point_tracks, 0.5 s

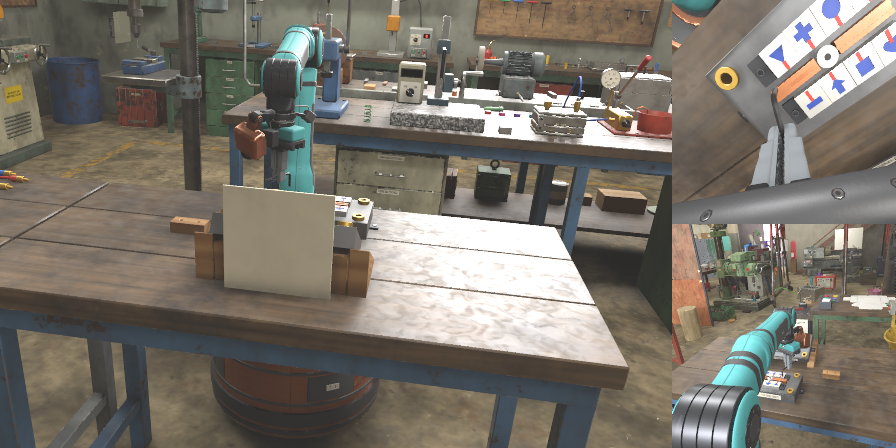R -134 -113 1391, -6 93 36, 82 25 -51, 4. Base. Camera 524, 5 -93 -36
0: (279.3, 123.8, 1.347)
1: (274.0, 173.6, 1.397)
2: (281.9, 175.7, 1.385)
base: (0.000, 0.000, 0.000)

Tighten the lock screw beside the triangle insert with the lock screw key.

0: (290.5, 122.9, 1.360)
1: (284.7, 173.1, 1.403)
2: (293.4, 173.3, 1.405)
